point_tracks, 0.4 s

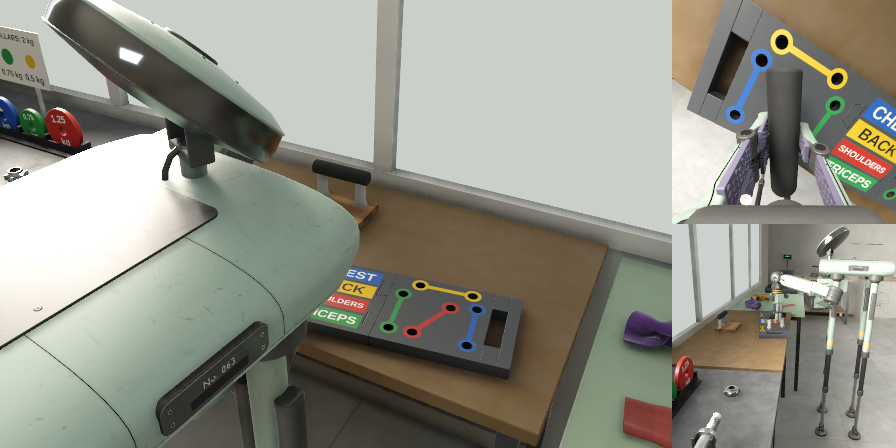R -174 39 1230, 1 84 54, 98 -10 14, 31. Base. Camera 791, -1 -85 -53
0: (236.8, 188.1, 1.165)
1: (228.6, 244.9, 1.226)
2: (255.9, 242.1, 1.233)
base: (0.000, 0.000, 0.000)

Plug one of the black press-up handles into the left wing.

0: (237.2, 193.0, 1.170)
1: (237.4, 248.4, 1.234)
2: (248.0, 247.3, 1.237)
